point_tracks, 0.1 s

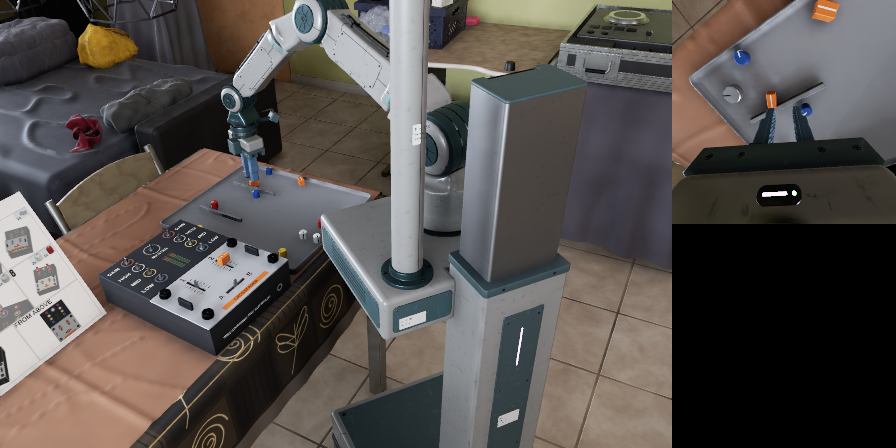R -227 -134 1628, 6 83 56, 57 43 -70, 24. Base. Camera 842, -6 -83 -56
0: (244.1, 132.6, 1.561)
1: (246.6, 170.2, 1.643)
2: (254.4, 176.4, 1.612)
base: (0.000, 0.000, 0.000)

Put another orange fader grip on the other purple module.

0: (244.9, 130.9, 1.579)
1: (247.5, 167.9, 1.662)
2: (254.9, 174.2, 1.631)
